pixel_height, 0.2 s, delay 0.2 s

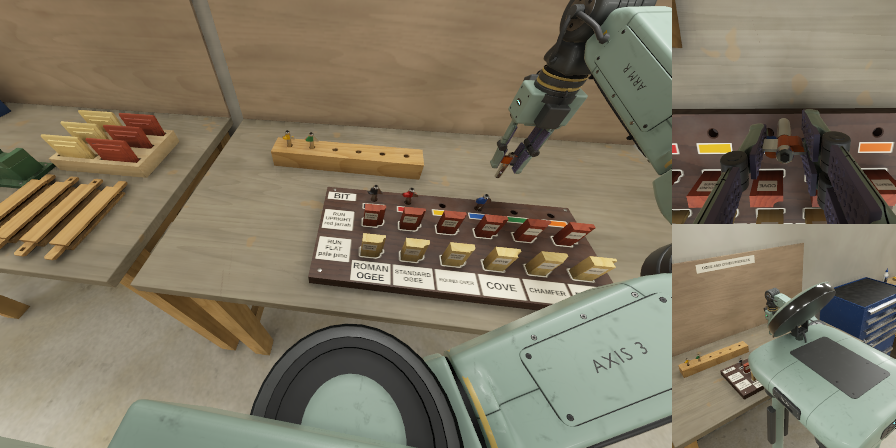R 365 330 437, 1 100 1, 99 -1 -13, 30. Base. Head 9 52. Camera 470, 0 78 62, 100 0 0

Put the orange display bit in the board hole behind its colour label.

R564181120500500499471 B500500500
